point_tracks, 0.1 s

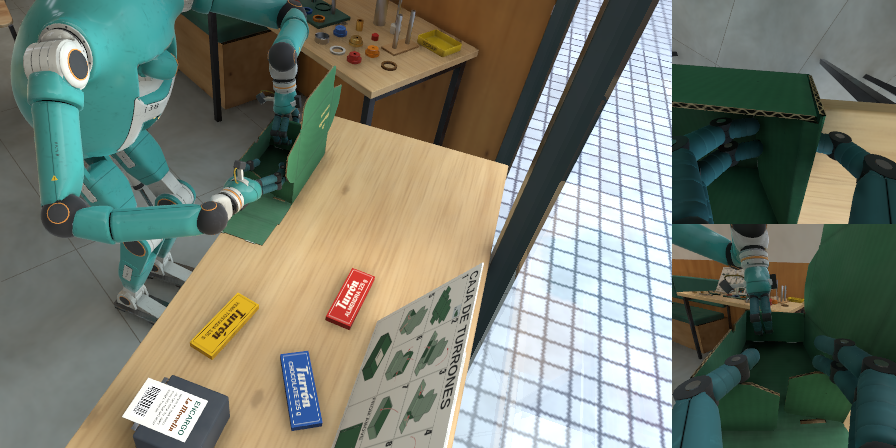R -170 -141 1363, 43 -55 72, 90 27 -33, 55, tips 0 -34 145, 12 39 146, -12 38 147. L -130 -236 1543, 3 81 59, 33 -57 75, 38, tips 0 27 129, 12 -30 131, -12 -27 130. Base. Camera 959, 10 -70 -70
0: (239.3, 190.5, 1.277)
1: (253.1, 162.1, 1.376)
2: (279.5, 169.4, 1.351)
3: (0.000, -0.034, 0.145)
4: (0.012, 0.039, 0.146)
5: (-0.012, 0.038, 0.147)
10: (284.8, 98.0, 1.472)
11: (292.4, 133.8, 1.565)
12: (284.1, 143.2, 1.521)
13: (0.000, 0.027, 0.129)
14: (0.012, -0.030, 0.131)
15: (-0.012, -0.027, 0.130)
base: (0.000, 0.000, 0.000)

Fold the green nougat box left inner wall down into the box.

0: (238.6, 194.8, 1.286)
1: (251.2, 166.1, 1.386)
2: (279.7, 174.0, 1.359)
3: (0.000, -0.039, 0.145)
5: (-0.012, 0.040, 0.147)
10: (283.2, 100.1, 1.468)
11: (291.5, 135.6, 1.558)
12: (286.4, 142.3, 1.533)
13: (0.000, 0.013, 0.122)
14: (0.012, -0.016, 0.125)
15: (-0.012, -0.015, 0.125)
